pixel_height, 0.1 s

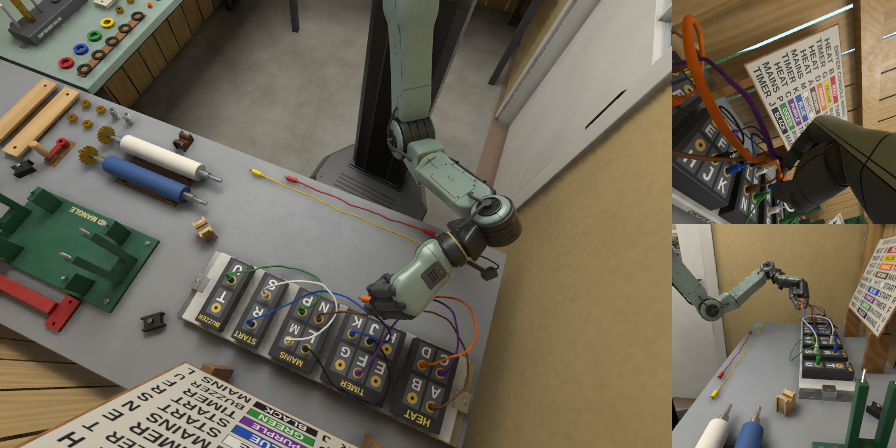R 89 669 138, -64 77 2, -47 -37 -80, 0, tips 18 42 149, 22 69 151, 8 53 76, -14 51 68. Base. Camera 852, 2 91 41, 100 -2 0

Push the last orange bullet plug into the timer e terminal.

R375305195497498482499t503518494i502483494m500500499r500501499 B500500500
